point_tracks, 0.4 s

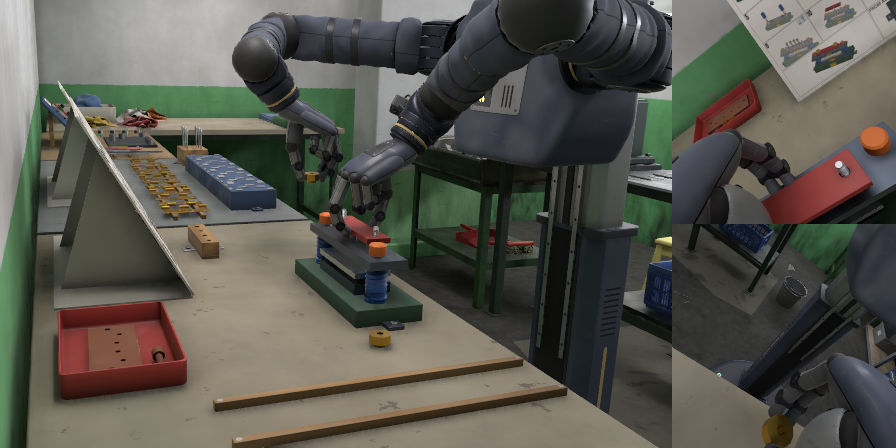R -43 -88 1256, -3 96 28, 94 -7 33, 19, tips 14 29 124, 24 63 126, 7 63 125, -10 43 56, -22 42 51. L 35 2 1071, -9 96 28, 93 -2 37, 30, tips 14 -26 125, 23 -70 125, 5 -71 125, -10 -43 56, -22 -42 51. Base. Camera 352, 3 -97 -23
0: (312.1, 103.1, 1.222)
1: (299.9, 172.8, 1.249)
2: (321.3, 171.8, 1.262)
3: (0.014, 0.029, 0.124)
4: (0.024, 0.063, 0.126)
5: (0.007, 0.063, 0.125)
6: (-0.010, 0.043, 0.056)
7: (-0.022, 0.042, 0.051)
10: (366.5, 144.5, 1.038)
11: (373.8, 223.7, 1.080)
12: (343.2, 224.5, 1.062)
13: (0.014, -0.026, 0.125)
14: (0.023, -0.070, 0.125)
15: (0.005, -0.071, 0.125)
16: (-0.010, -0.043, 0.056)
17: (-0.022, -0.042, 0.051)
base: (0.000, 0.000, 0.000)

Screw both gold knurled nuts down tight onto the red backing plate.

0: (312.2, 103.1, 1.222)
1: (304.1, 172.6, 1.252)
2: (317.3, 172.0, 1.260)
3: (0.016, 0.046, 0.119)
4: (0.022, 0.052, 0.122)
5: (0.007, 0.058, 0.123)
7: (-0.021, 0.041, 0.052)
10: (366.7, 145.4, 1.038)
11: (374.4, 224.6, 1.081)
12: (342.9, 225.4, 1.062)
13: (0.014, -0.024, 0.125)
14: (0.024, -0.072, 0.125)
15: (0.006, -0.072, 0.125)
16: (-0.010, -0.043, 0.055)
17: (-0.021, -0.041, 0.051)
